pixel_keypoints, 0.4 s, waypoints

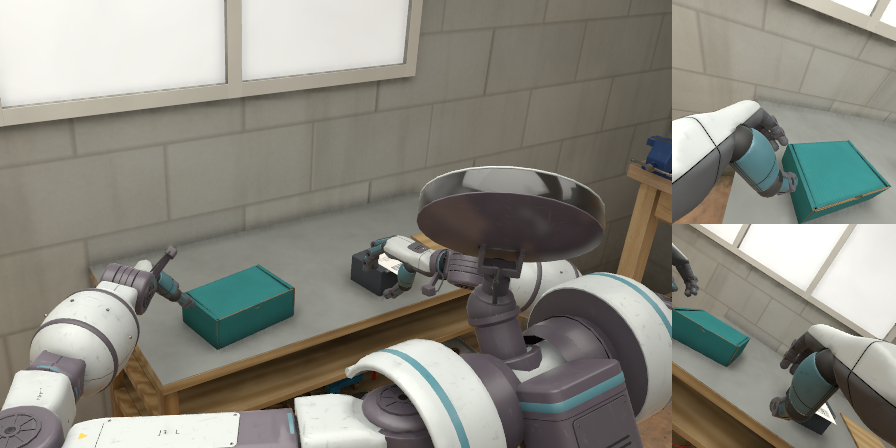R 101 124 1622, -42 56 72, -53 -79 30, 54, tips 22 21 153, 30 95 155, 5 95 154. L -338 152 1530, 48 43 77, 68 37 -63, 51, tips 21 -22 153, 30 -93 154, 6 -94 154. Base. Camera 1784, 5 -89 -45

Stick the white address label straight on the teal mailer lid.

R622553574591587581581545568t500500500i500500500m500500500 L305572500353615499333592501t500500500i500501501m500500500
